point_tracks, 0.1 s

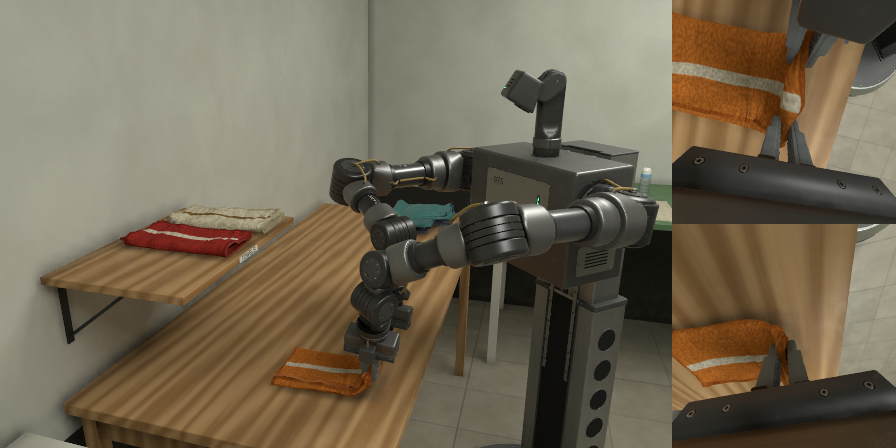R 105 303 1360, -15 98 11, 95 18 -27, 11. L 75 330 1278, -1 83 55, 95 18 -27, 11. Base. Camera 765, -2 -95 -31
0: (387.8, 302.4, 1.347)
1: (373.2, 350.2, 1.364)
2: (385.9, 353.3, 1.356)
10: (371.3, 332.9, 1.211)
11: (375.8, 374.2, 1.273)
12: (362.4, 370.6, 1.282)
base: (0.000, 0.000, 0.000)

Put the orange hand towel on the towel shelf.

0: (386.9, 295.1, 1.341)
1: (373.3, 343.4, 1.358)
2: (383.8, 345.9, 1.351)
10: (370.6, 324.5, 1.206)
11: (374.1, 366.2, 1.268)
12: (362.9, 363.3, 1.275)
